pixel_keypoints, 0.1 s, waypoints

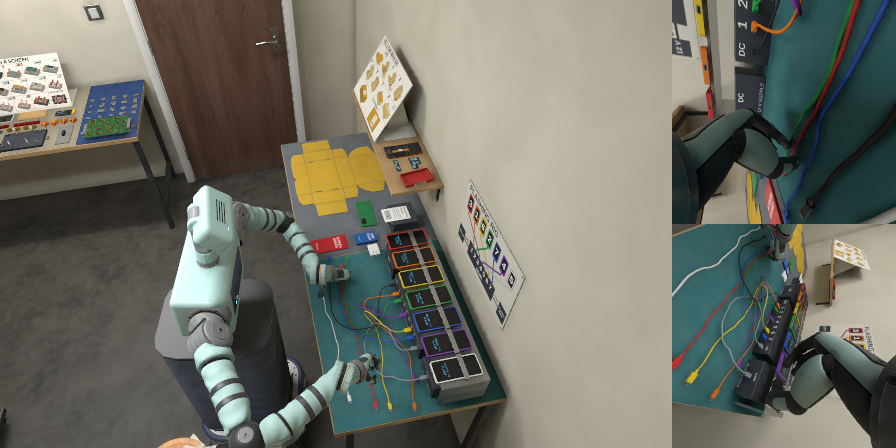R 126 454 1481, 59 61 53, 19 -74 65, 11, tips 15 23 91, 14 56 92, 6 37 63. L 22 214 1983, -6 16 99, -99 13 -8, 4, tips 13 -27 103, 13 -52 104, 5 -37 61. Base. Camera 1635, -3 -67 -75

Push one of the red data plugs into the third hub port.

R518693500540726502541716498t500500500i501499500m500500500 L507574502500578502509576502t500504501i500496501m500500501 B500500500
